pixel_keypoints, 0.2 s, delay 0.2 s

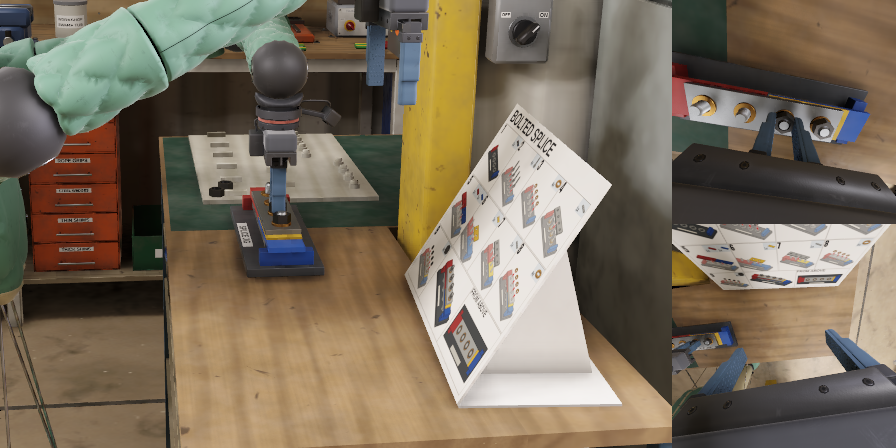R 66 -168 1351, -3 95 30, 28 30 -91, 110. L -91 -35 1750, -3 95 31, 13 31 -94, 23. Camera 581, 3 -95 -30

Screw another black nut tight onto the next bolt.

R558144500 L442355500437469507446465492
